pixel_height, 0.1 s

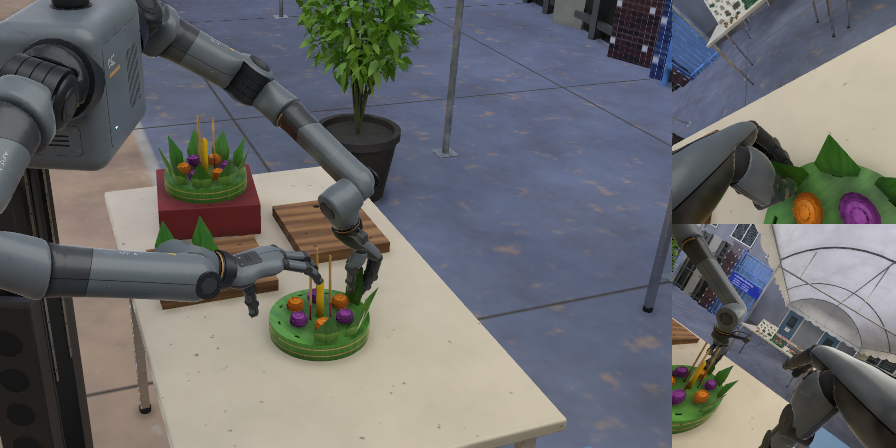R -73 766 1203, 39 86 33, 78 -50 39, 96, tips 17 -13 122, 29 106 123, 6 107 125, -18 107 121. L 75 964 1530, -23 96 -17, -75 -28 -60, 9, tips 17 -33 124, 25 -59 125, 6 -58 125, -14 -43 56. Base. Camera 1038, 1 47 88, 100 -3 0

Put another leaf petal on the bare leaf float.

R280288272t500500500i500500500m500500500r500500500 L356286074500500500515t500506500i501492500m500492500r500501505 B500500500
